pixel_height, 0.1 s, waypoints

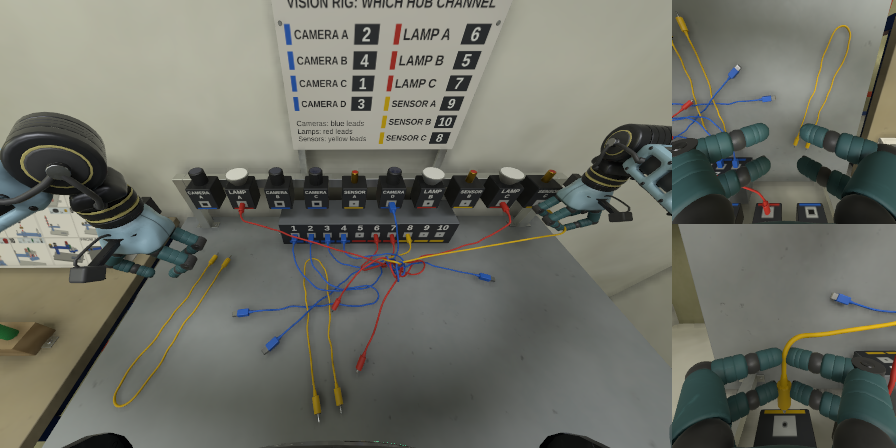R 549 418 383, 0 100 0, -100 0 0, 0, tips 19 -8 108, 19 8 108, -19 11 108, -19 -12 108. L -287 341 213, 0 100 -1, -100 0 0, 25, tips 19 21 109, 19 -21 109, -19 -21 109, -19 21 109. Base. Head 0 47. Camera 577, 0 73 68, 100 0 0

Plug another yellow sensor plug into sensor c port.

R549222160499499501500t500512491i500482484m500484486r500516486 L172268236500500500499t500500500i500500500m500500500r500500499 B500500500 E501500
